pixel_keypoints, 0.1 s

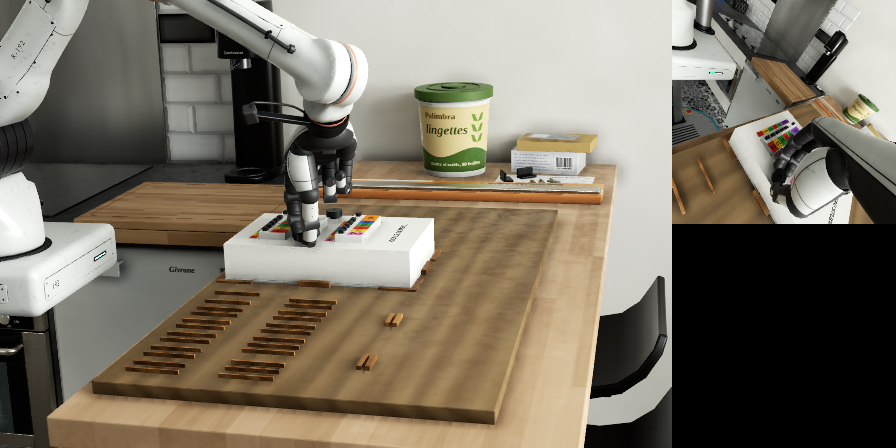R -45 10 1731, 2 97 24, -17 -24 96, 20, tips 21 45 176, 34 87 178, 9 86 178, -14 57 92, -30 56 83. Base. Camera 544, -4 -97 -25

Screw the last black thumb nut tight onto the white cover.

R467394499467512504471506495t501514496i499492498m499493497r500500496l501501496 B500500500
